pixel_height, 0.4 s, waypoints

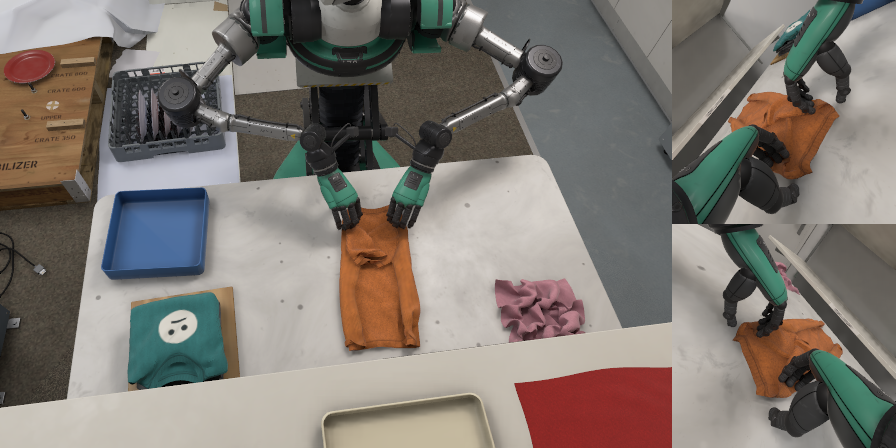R 44 1076 708, 4 100 -6, 59 -7 -81, 38, tips 15 20 124, 21 73 125, 4 74 124, -12 74 121, -28 76 110. L 177 1076 712, -3 100 -7, 49 7 87, 38, tips 15 -20 124, 21 -73 125, 5 -73 125, -12 -74 122, -28 -76 109. Base. Camera 1093, 1 85 53, 100 -2 0

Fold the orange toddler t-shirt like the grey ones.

R345214014500500500475t502520495i499490498m500495500r500495500l500495500 L397213015500500500474t502480496i500511498m500507499r500507500l500507500 B500500500
